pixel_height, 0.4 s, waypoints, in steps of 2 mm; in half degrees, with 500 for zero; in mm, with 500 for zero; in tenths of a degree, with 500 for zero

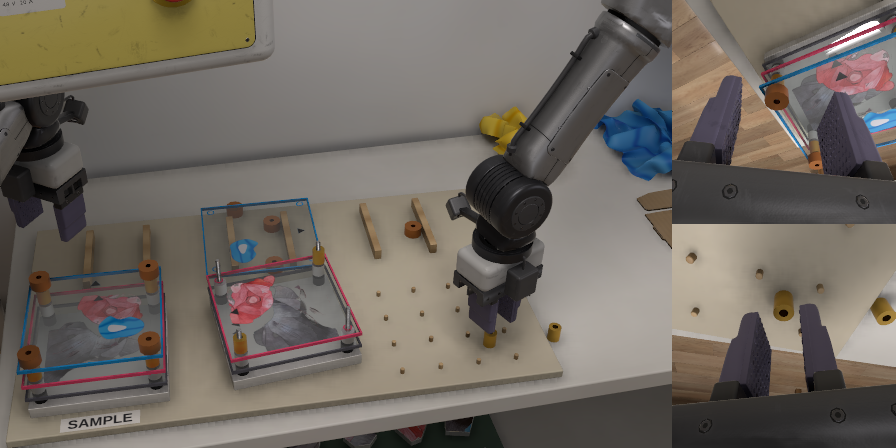R 191 763 841, 0 100 0, 82 0 57, 24. L -348 663 900, 0 100 0, 90 0 -43, 56. Base. Camera 1628, 0 60 80, 100 0 0

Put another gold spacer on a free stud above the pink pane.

R491325421 L049217483 B500500500
